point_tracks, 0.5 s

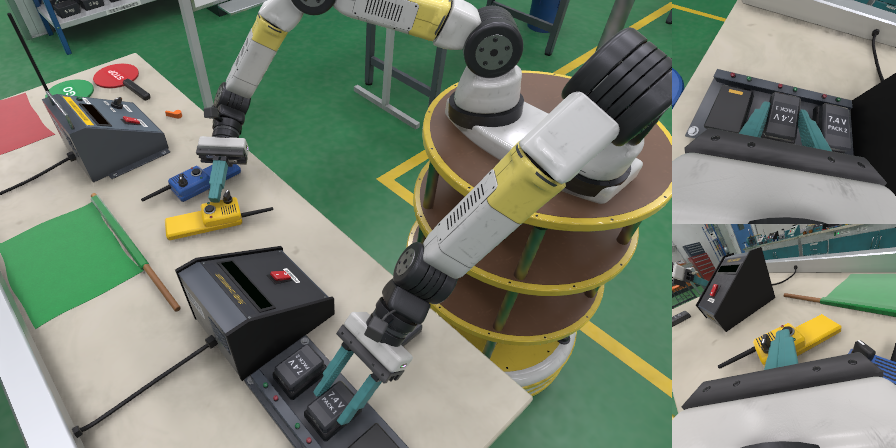R -276 -64 1138, -7 92 -38, -100 -5 6, 0. L -3 288 808, -53 82 22, -64 -55 53, 49. Camera 842, -1 -68 -73
0: (222.2, 149.3, 1.183)
1: (218.1, 195.2, 1.137)
2: (209.5, 194.7, 1.139)
10: (373.6, 344.2, 0.781)
11: (320.0, 385.5, 0.826)
12: (347.3, 417.3, 0.790)

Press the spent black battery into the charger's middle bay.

0: (222.8, 150.2, 1.186)
1: (218.8, 196.2, 1.141)
2: (210.3, 195.7, 1.143)
10: (373.2, 344.2, 0.781)
11: (315.6, 380.3, 0.833)
12: (352.2, 422.8, 0.784)
